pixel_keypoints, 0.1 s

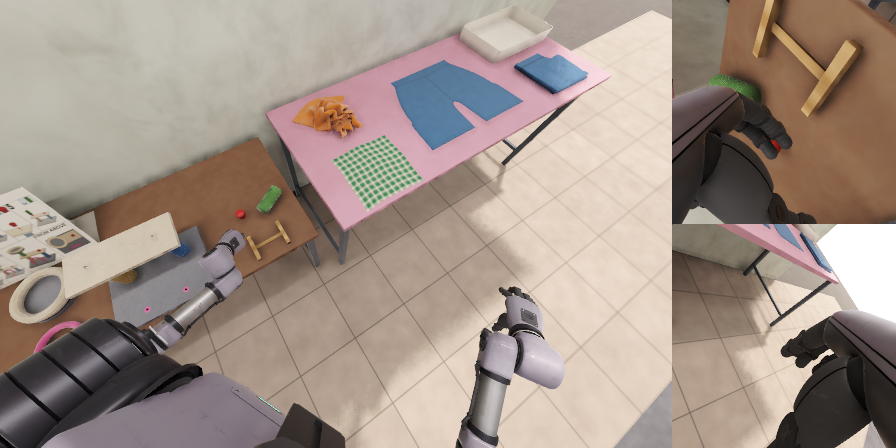R 490 254 665, 24 34 91, 43 -88 21, 96, tips 15 -12 123, 26 105 124, 5 106 125, -16 106 122, -40 102 103. L -419 80 858, -73 2 69, -60 45 -66, 61, tips 15 -9 124, 24 -85 125, 5 -85 125, -11 -41 66, -27 -38 59. Base. Head 28 67. Camera 1629, 0 -40 -92

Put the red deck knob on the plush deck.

R683626500t500500500i500500500m500500500r500500500l500500500 L402513522383531531403510531t500501500i500500500m500500500r500500500l500500500 B500500500
